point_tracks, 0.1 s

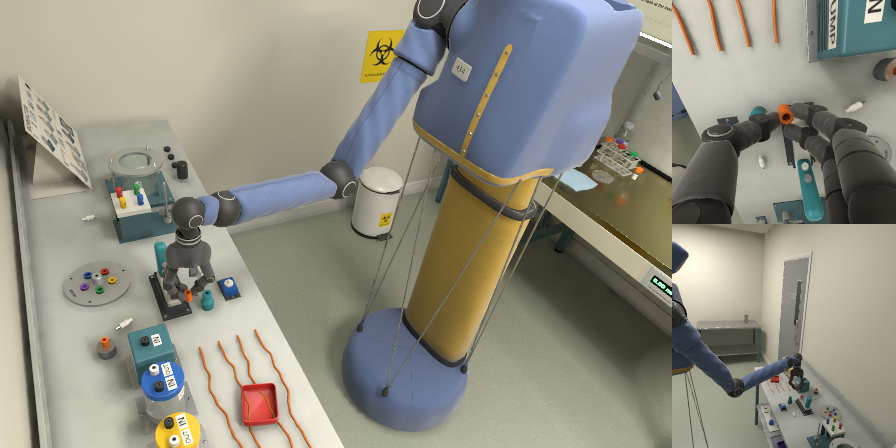R -392 176 1331, -18 76 62, -94 5 -34, 6, tips 0 -15 175, 15 17 178, -15 11 175. Base. Camera 1137, 14 -77 -62
0: (187.5, 256.5, 1.257)
1: (192.7, 288.6, 1.336)
2: (182.4, 289.6, 1.327)
3: (0.000, -0.015, 0.175)
4: (0.015, 0.017, 0.178)
5: (-0.015, 0.011, 0.175)
base: (0.000, 0.000, 0.000)

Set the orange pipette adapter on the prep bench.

0: (188.1, 258.6, 1.255)
1: (192.0, 290.4, 1.334)
2: (185.2, 293.4, 1.322)
3: (0.000, -0.010, 0.173)
4: (0.015, 0.009, 0.175)
5: (-0.015, 0.011, 0.176)
